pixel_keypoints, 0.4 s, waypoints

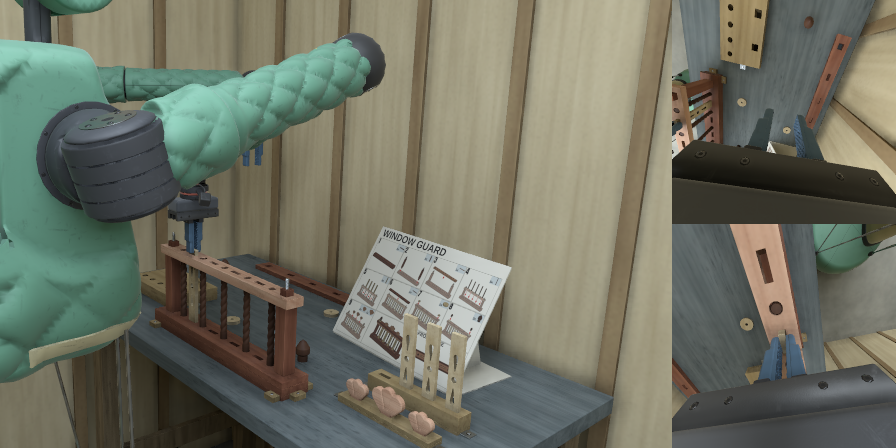R -342 55 1643, -5 97 22, -74 11 -66, 8. L -237 -177 1936, -5 97 22, 74 -12 66, 30. Base. Camera 666, 5 -97 -22

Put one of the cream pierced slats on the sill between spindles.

R358463500362535499354536502 L417342500 B500500500
